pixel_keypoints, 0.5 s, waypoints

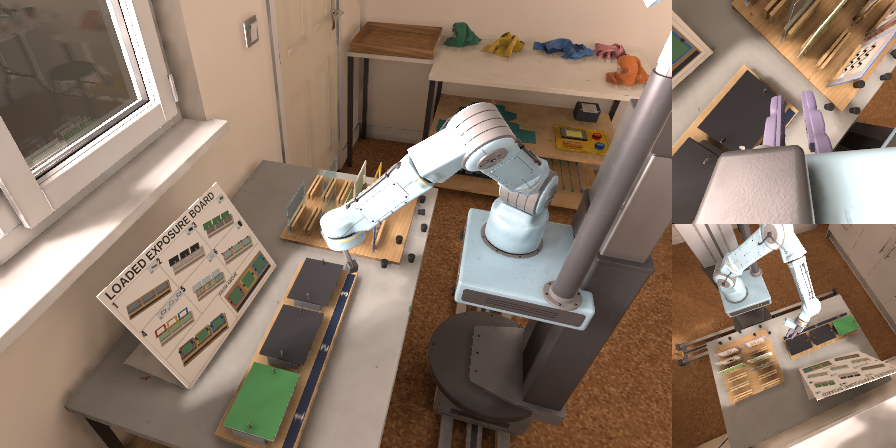R -11 25 1124, -13 8 99, 79 -59 16, 18. Base. Camera 1665, -1 -76 -65

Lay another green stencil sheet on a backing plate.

R502427617497464597511461593 B500500500
